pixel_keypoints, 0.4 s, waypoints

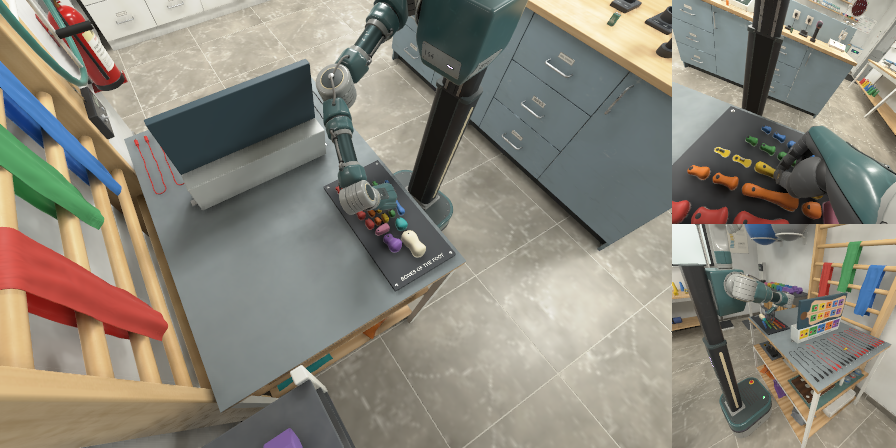R 124 -72 1018, -10 23 97, 91 -37 18, 0, tips 16 42 124, 17 51 125, 6 44 69, -10 40 61, -21 40 55. Base. Camera 1692, -2 -48 -88

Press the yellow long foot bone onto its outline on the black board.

R547447509535468508540464508t500514495i502487494m500500496r500501496l500500497 B500500500
